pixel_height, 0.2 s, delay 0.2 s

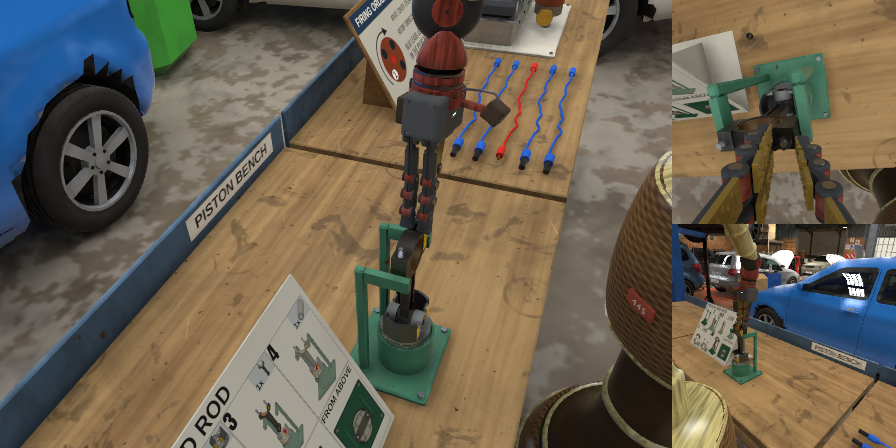R 93 522 627, -8 98 -18, 51 20 84, 21. Base. Camera 814, -3 65 76, 100 5 0

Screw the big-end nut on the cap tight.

R421211292509397519500 B500500500
